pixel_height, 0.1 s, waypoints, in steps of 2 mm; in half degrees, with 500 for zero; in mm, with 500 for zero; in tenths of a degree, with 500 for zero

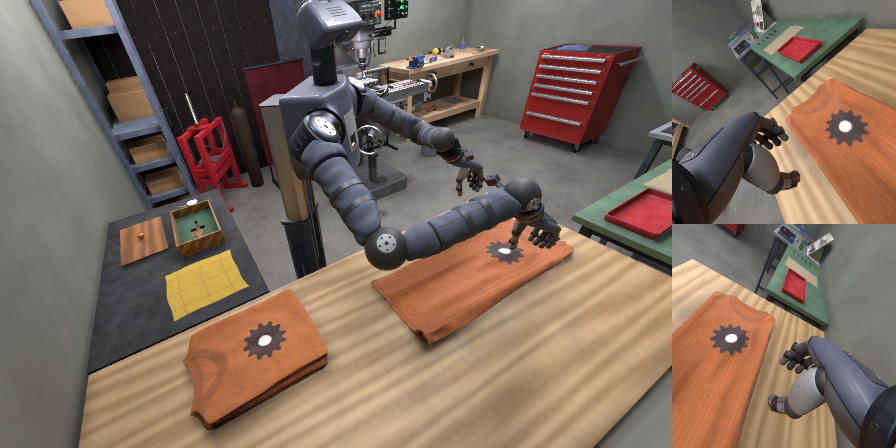R 451 562 620, -4 100 8, 95 1 32, 49, tips 15 15 124, 21 79 126, 4 79 125, -13 79 122, -27 81 110. L 404 561 903, 4 100 -9, -95 1 -32, 49, tips 15 -15 124, 21 -79 125, 4 -79 126, -13 -80 122, -27 -82 109. Base. Camera 1576, -6 59 81, 100 10 0

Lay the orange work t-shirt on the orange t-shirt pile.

R521242503499502500501t500500500i500500500m500499500r500499500l500500500 L465194503501502500499t500499500i500500500m500500500r500500500l500500500 B500500500
